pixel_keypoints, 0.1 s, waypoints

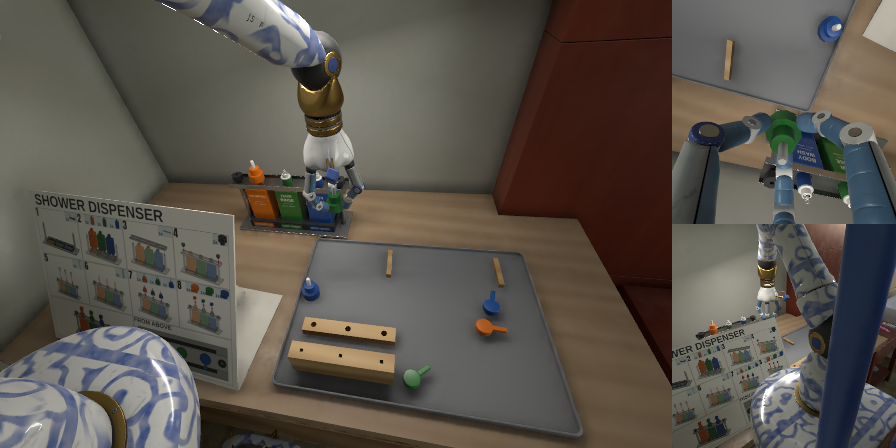R -3 -48 602, 10 73 68, -91 -21 37, 29, tips 0 -23 146, 20 11 146, -20 12 146. Base. Camera 538, -9 -73 -68

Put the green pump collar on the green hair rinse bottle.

R475364530493446535476445518t500512495i486489493m514491493 B500500500
